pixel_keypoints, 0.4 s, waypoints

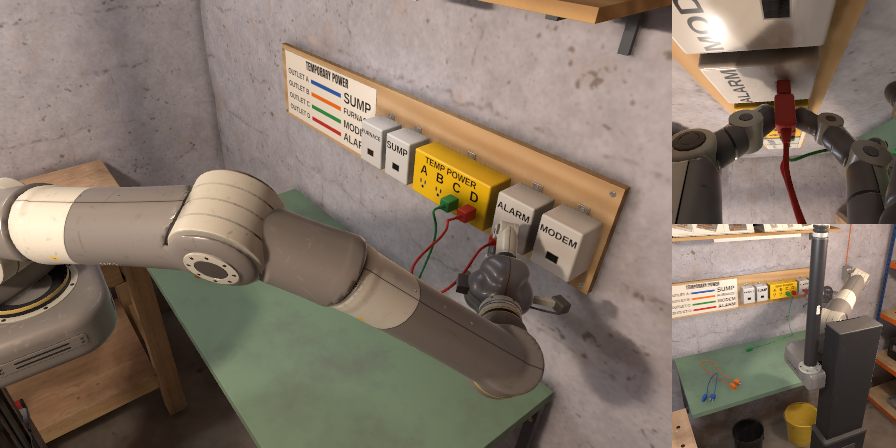R 283 32 881, 24 -54 81, -10 81 57, 11, tips 0 -17 174, 30 95 176, 0 17 177, -30 95 176. Camera 887, -1 -83 -57

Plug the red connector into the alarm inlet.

R657590496657520502654534495t500526487i500500500m500458475r500500500
